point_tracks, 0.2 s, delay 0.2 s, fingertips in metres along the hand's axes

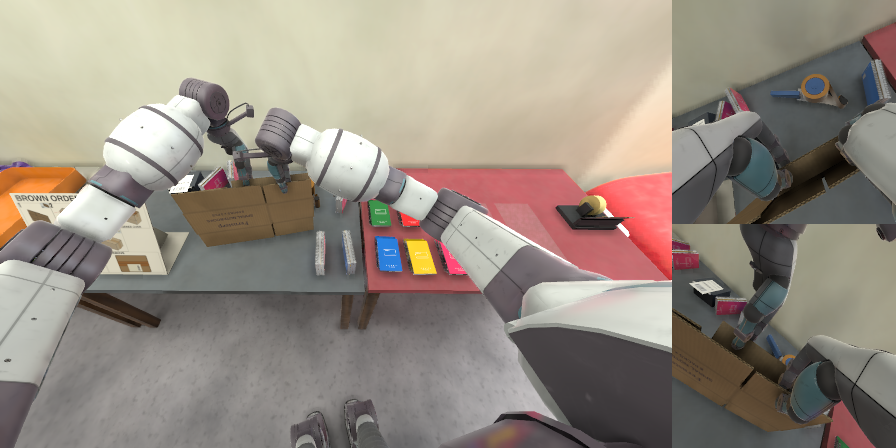R -170 -123 735, 2 68 73, -24 -71 67, 0, tips 22 48 153, 30 66 154, 6 67 154. L -294 -139 743, 14 93 33, 21 30 -93, 0, tips 22 -50 152, 29 -68 153, 6 -69 153. Base. Head -14 52. Camera 767, 0 -62 -78
0: (274.8, 151.1, 0.648)
1: (282.9, 186.8, 0.729)
2: (282.4, 183.1, 0.742)
3 thumb: (0.022, 0.048, 0.153)
4 index: (0.030, 0.066, 0.154)
5 middle: (0.006, 0.067, 0.154)
10: (234.8, 142.1, 0.704)
11: (244.7, 181.0, 0.734)
12: (245.7, 180.2, 0.753)
13 thumb: (0.022, -0.050, 0.152)
14 index: (0.029, -0.068, 0.153)
15 middle: (0.006, -0.069, 0.153)
base: (0.000, 0.000, 0.000)
head: (-0.251, 0.902)

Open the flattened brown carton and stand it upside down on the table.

0: (274.3, 151.0, 0.645)
1: (283.4, 186.7, 0.726)
2: (282.0, 183.2, 0.739)
3 thumb: (0.024, 0.068, 0.145)
4 index: (0.029, 0.053, 0.149)
5 middle: (0.006, 0.060, 0.150)
10: (233.6, 140.7, 0.706)
11: (243.6, 179.5, 0.736)
12: (244.6, 178.8, 0.755)
13 thumb: (0.023, -0.067, 0.145)
14 index: (0.029, -0.054, 0.148)
15 middle: (0.006, -0.066, 0.152)
head: (-0.253, 0.902)
